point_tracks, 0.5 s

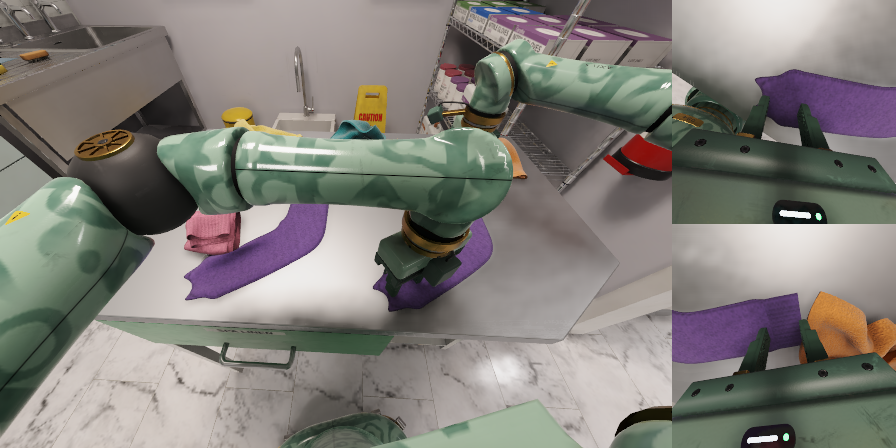R 279 -117 535, 0 64 77, 4 -77 64, 41. L 111 93 362, 0 65 76, 89 -35 30, 39. Base. Head -12 50. Camera 1205, 0 -64 -77
0: (476.3, 125.1, 0.443)
1: (455.5, 182.3, 0.516)
2: (448.0, 166.2, 0.555)
10: (426.6, 235.3, 0.271)
11: (417.9, 272.8, 0.371)
12: (388.7, 288.5, 0.354)
base: (0.000, 0.000, 0.000)
head: (-0.209, 0.873)

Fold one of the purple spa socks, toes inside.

0: (473.0, 130.9, 0.447)
1: (452.7, 186.9, 0.520)
2: (445.7, 170.6, 0.558)
10: (425.6, 239.4, 0.278)
11: (417.0, 274.4, 0.379)
12: (388.6, 290.2, 0.361)
